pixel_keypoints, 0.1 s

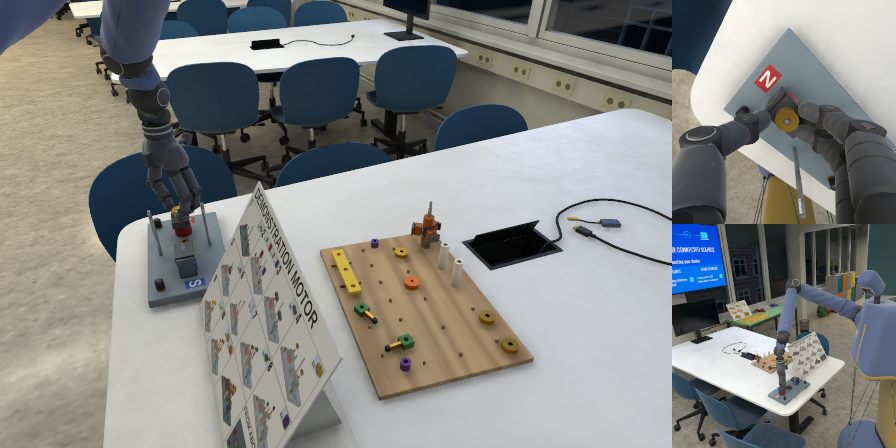R -376 -43 1055, 1 83 56, 86 29 -43, 31, tips 0 -27 176, 15 26 177, -15 26 178. Base. Camera 650, -1 -83 -56

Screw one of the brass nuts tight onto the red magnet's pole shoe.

R329402498328470491351473506t500500500i500500500m500499500 B500500500
